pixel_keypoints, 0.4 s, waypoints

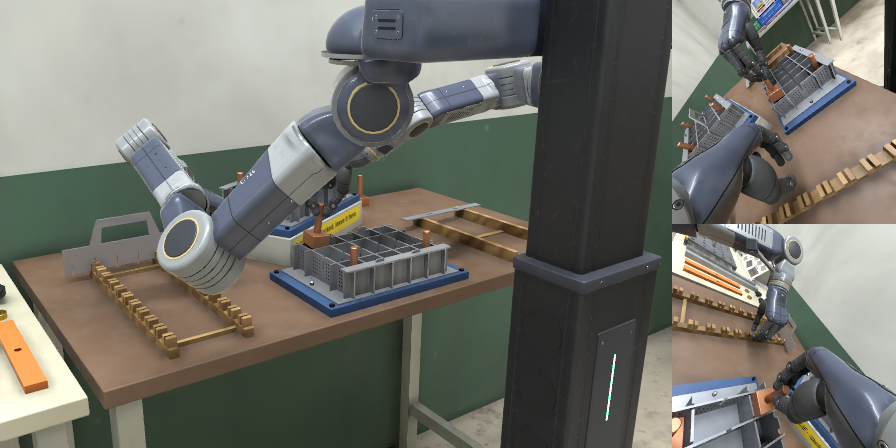R -28 -29 1316, -22 91 34, -97 -25 5, 4, tips 15 36 124, 24 54 125, 6 57 126, -9 41 58, -20 38 57. L -216 53 1269, 0 95 30, -82 17 -54, 19, tips 15 -30 124, 24 -64 125, 6 -64 125, -10 -41 66, -21 -39 59. Base. Camera 505, 0 -95 -30

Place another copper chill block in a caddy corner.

R488392505486485504476483504t501514495i498493497m500492496r500499500l501500500 L377446500369545499392538501t500499500i501500500m500500499r500500500l500500500
